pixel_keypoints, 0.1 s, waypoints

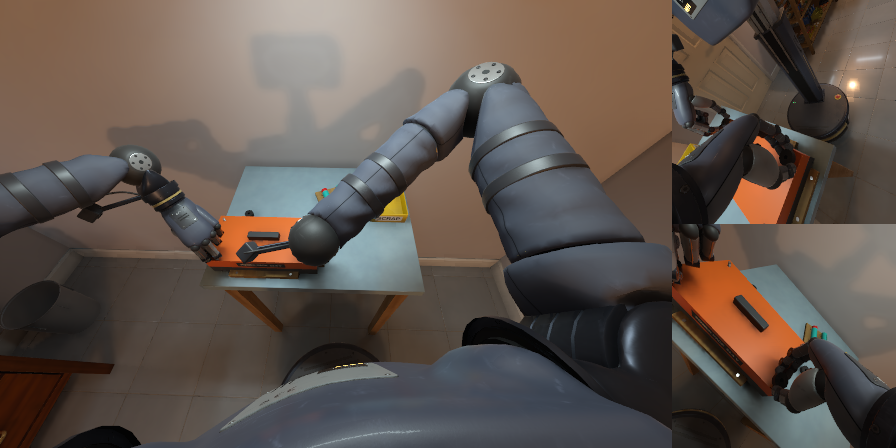R -64 71 533, 2 64 77, -21 -75 63, 16, tips 16 31 124, 24 62 125, 5 62 125, -9 41 58, -21 40 53. L -308 66 536, -7 53 84, -76 -57 30, 17, tips 14 -29 124, 24 -61 126, 6 -62 125, -10 -40 60, -21 -41 54. Base. Head -14 55. Camera 563, 0 -57 -82

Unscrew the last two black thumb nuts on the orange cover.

R463496493475547512469540486t501519493i498489496m500492496r499501498l500500500 L348496508367540488376540512t503484495i498508497m500507497r500499497l500499498 B501500500 E502500
